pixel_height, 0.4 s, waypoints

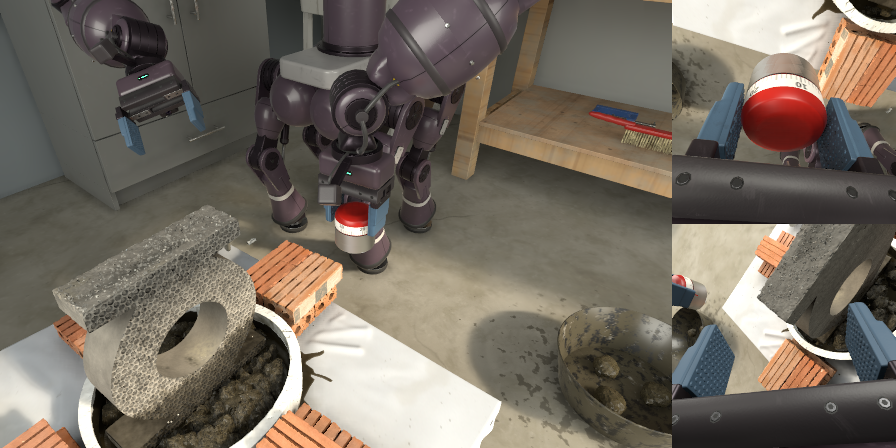R -267 290 661, 34 59 -73, -93 31 -18, 94. L 28 379 558, 0 100 0, -85 0 53, 61. Camera 748, 0 58 82, 100 0 0

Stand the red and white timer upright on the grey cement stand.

R161161419456469497500 L259179429500501500490
